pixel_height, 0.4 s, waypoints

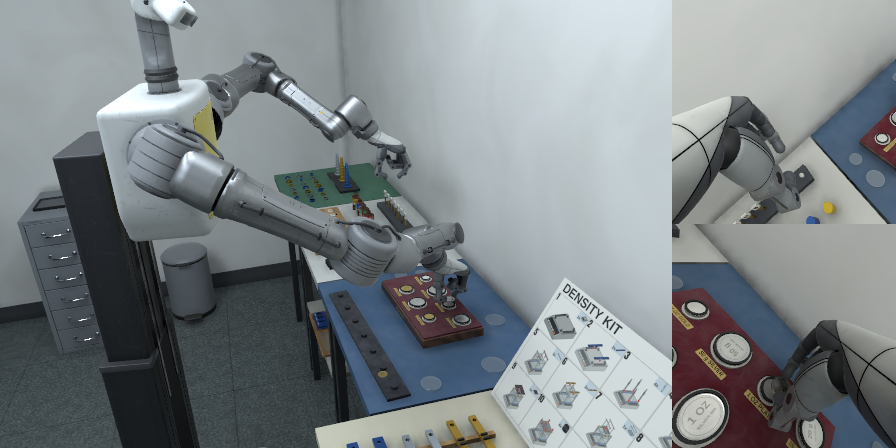R 249 795 1274, 1 100 0, 86 -1 51, 9, tips 17 34 123, 18 69 124, 7 49 68, -11 47 60. L 133 558 1591, 0 100 0, -100 0 -5, 14, tips 16 -29 123, 18 -72 124, 7 -47 80, -11 -44 71. Base. Camera 851, -3 40 91, 100 6 0

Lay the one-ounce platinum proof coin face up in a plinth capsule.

R448301044500500500491t502515494i503485493m500499500r500500500 L391176292500500500501t500499500i500500500m500500500r500500500 B500500500
